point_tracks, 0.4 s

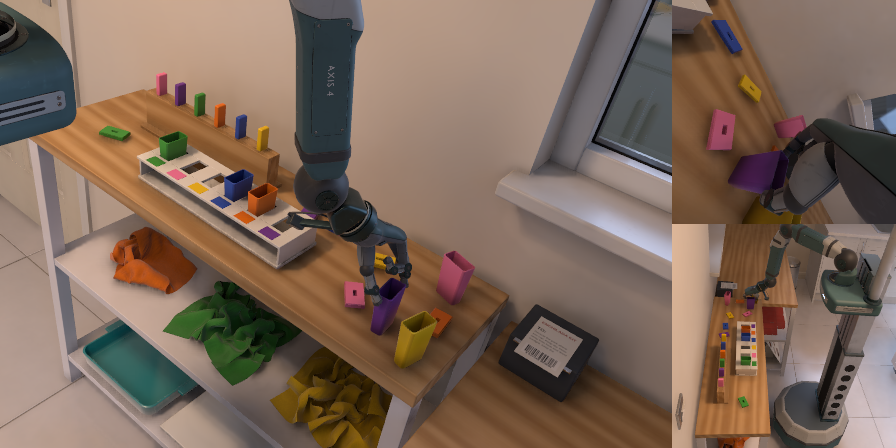R 88 103 1010, 18 94 29, 71 -33 62, 33, tips 15 13 124, 15 79 125, 7 44 68. Camera 737, 15 -80 -58
0: (377.5, 216.7, 0.975)
1: (378.8, 294.1, 0.993)
2: (400.6, 281.0, 1.026)
3: (0.015, 0.013, 0.124)
4: (0.015, 0.079, 0.125)
5: (0.007, 0.044, 0.068)

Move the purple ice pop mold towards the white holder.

0: (401.3, 223.6, 0.951)
1: (379.4, 290.5, 1.002)
2: (401.0, 287.1, 1.016)
3: (0.016, 0.020, 0.123)
4: (0.016, 0.073, 0.125)
5: (0.007, 0.045, 0.066)
